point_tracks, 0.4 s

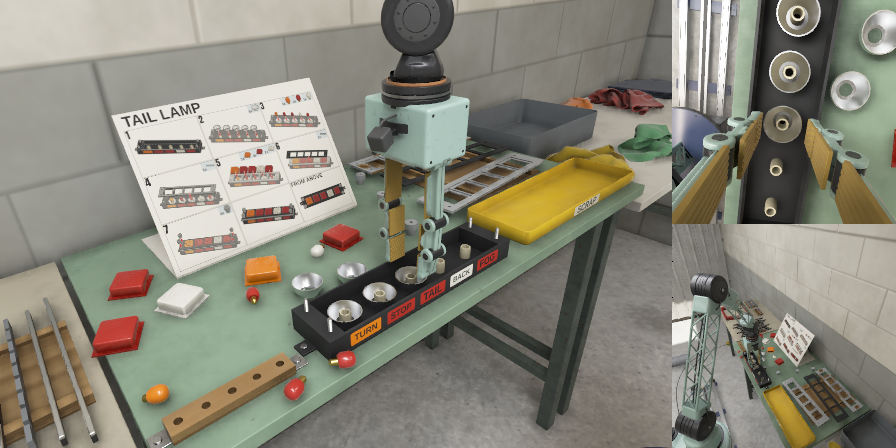R 116 45 715, 5 89 46, -61 -34 71, 54. Base. Camera 444, -5 -88 -46
0: (411.8, 180.5, 0.659)
1: (427.5, 261.5, 0.688)
2: (392.7, 243.1, 0.741)
base: (0.000, 0.000, 0.000)

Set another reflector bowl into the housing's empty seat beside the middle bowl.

0: (362.8, 166.0, 0.651)
1: (383.8, 250.4, 0.675)
2: (346.5, 229.5, 0.738)
